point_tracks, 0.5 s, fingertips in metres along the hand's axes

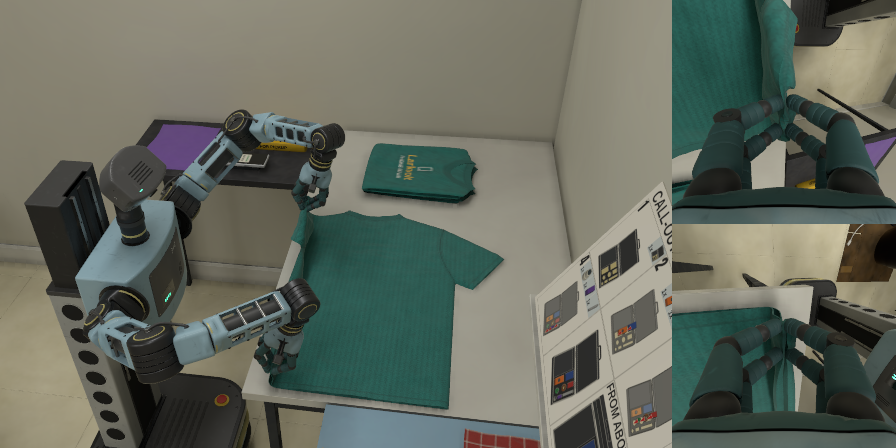R -143 315 1582, -31 72 62, -94 -33 -8, 0, tips 18 -9 128, 19 7 128, -19 8 129, -19 -8 129. L -79 -56 1912, -27 73 62, -95 -30 -5, 0, tips 19 9 129, 19 -6 128, -19 -8 128, -19 8 129. Base. Camera 1270, -3 -79 -61
0: (285.9, 329.0, 1.507)
1: (275.9, 363.4, 1.583)
2: (267.6, 360.6, 1.581)
3 thumb: (0.018, -0.009, 0.128)
4 index: (0.019, 0.007, 0.128)
5 middle: (-0.019, 0.008, 0.129)
6 ring: (-0.019, -0.008, 0.129)
10: (317.1, 168.1, 1.837)
11: (302.7, 201.4, 1.912)
12: (309.6, 203.6, 1.913)
13 thumb: (0.019, 0.009, 0.129)
14 index: (0.019, -0.006, 0.128)
15 middle: (-0.019, -0.008, 0.128)
16 ring: (-0.019, 0.008, 0.129)
base: (0.000, 0.000, 0.000)

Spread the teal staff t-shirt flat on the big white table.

0: (286.8, 328.9, 1.507)
1: (276.8, 363.3, 1.583)
2: (268.4, 360.5, 1.581)
3 thumb: (0.018, 0.012, 0.117)
4 index: (0.019, -0.023, 0.107)
5 middle: (-0.019, -0.024, 0.107)
6 ring: (-0.019, 0.024, 0.106)
10: (319.5, 168.2, 1.836)
11: (305.2, 201.4, 1.910)
12: (312.2, 203.6, 1.911)
13 thumb: (0.019, -0.012, 0.117)
14 index: (0.019, 0.022, 0.108)
15 middle: (-0.019, 0.022, 0.107)
16 ring: (-0.019, -0.023, 0.107)
